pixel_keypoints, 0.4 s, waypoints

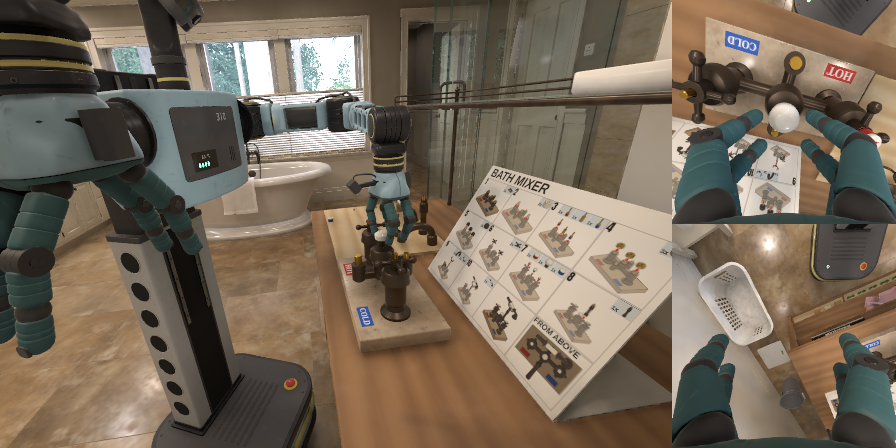R -179 40 243, 7 93 36, 29 -36 89, 112, tips 19 -66 131, 19 66 131, -19 66 131, -19 -66 131. L 115 17 647, 7 93 35, -37 -30 88, 43, tips 18 30 131, 19 -30 131, -19 -27 131, -19 27 131. Base. Camera 416, -7 -93 -36

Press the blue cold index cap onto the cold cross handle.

L549406499543484495557495504t500498500i500500500m500499500r500501500 B500500500
